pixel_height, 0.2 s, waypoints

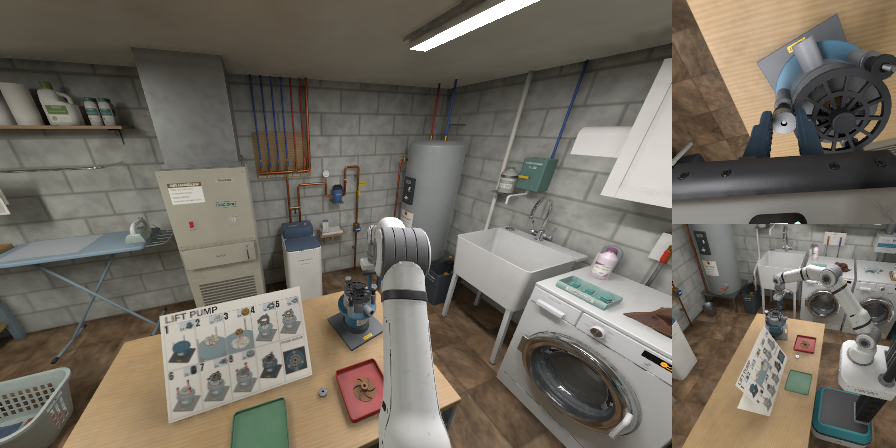R 150 572 719, 0 100 0, -99 0 -15, 24. Base. Camera 780, 0 39 92, 100 0 0

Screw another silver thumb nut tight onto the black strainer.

R373285207500500500515 B500500500
